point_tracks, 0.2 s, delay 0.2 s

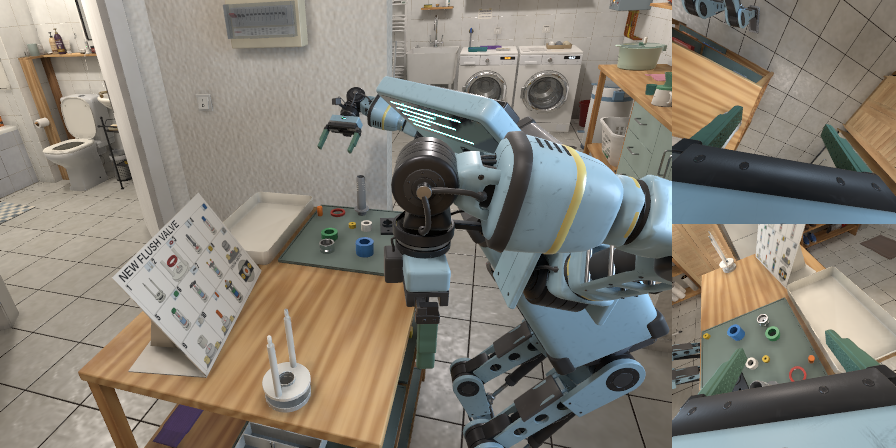R -3 -268 1556, -37 88 -31, -86 -20 46, 110. L 109 131 581, 6 88 47, -4 47 -88, 110. Base. Camera 1553, -6 -88 -47
0: (346.5, 118.6, 1.593)
1: (350.6, 148.4, 1.525)
2: (318.5, 144.1, 1.586)
10: (421.5, 244.5, 0.525)
11: (424.9, 360.6, 0.524)
12: (412.8, 293.4, 0.638)
base: (0.000, 0.000, 0.000)

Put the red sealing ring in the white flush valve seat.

0: (346.8, 124.5, 1.603)
1: (347.0, 153.8, 1.542)
2: (322.5, 150.4, 1.589)
10: (421.5, 244.5, 0.525)
11: (425.0, 360.6, 0.524)
12: (412.8, 293.3, 0.638)
